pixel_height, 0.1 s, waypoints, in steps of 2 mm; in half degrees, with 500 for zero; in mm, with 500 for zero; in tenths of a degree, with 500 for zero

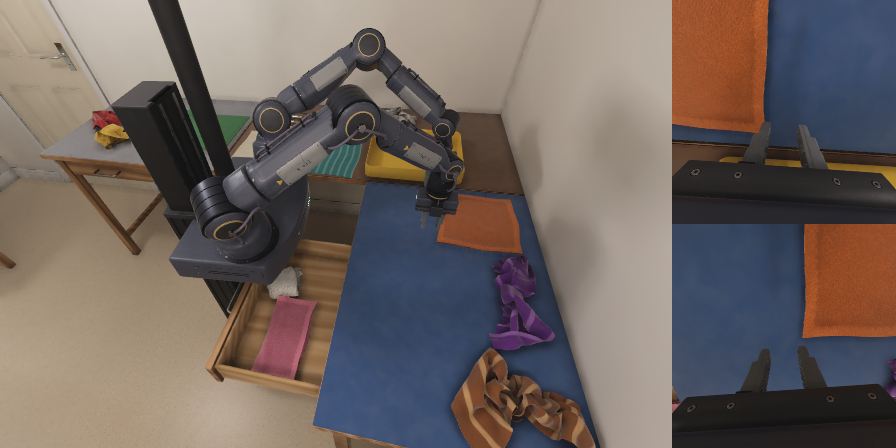R 255 714 669, 0 100 0, 98 0 -21, 33. L 304 715 868, 0 100 0, -98 0 21, 33. Base. Camera 1589, -3 72 69, 100 5 0

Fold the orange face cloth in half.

R435223435498500491500 L436182436499500494500 B500500500
